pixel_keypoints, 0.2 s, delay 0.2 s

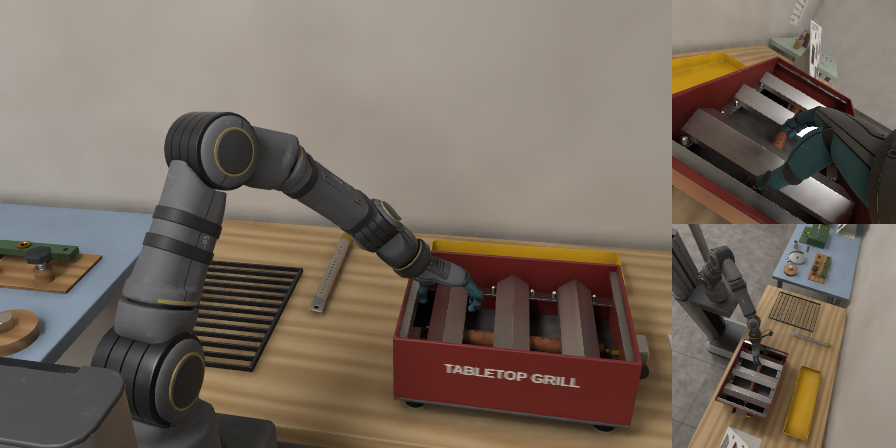R 185 126 1177, 12 67 73, 97 7 -23, 67, tips 12 -1 104, 20 79 106, 5 79 105. Base. Camera 1621, -4 -88 -47

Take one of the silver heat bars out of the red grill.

R609555505583619505639627504t500500501i500500500m500501500 B500500500
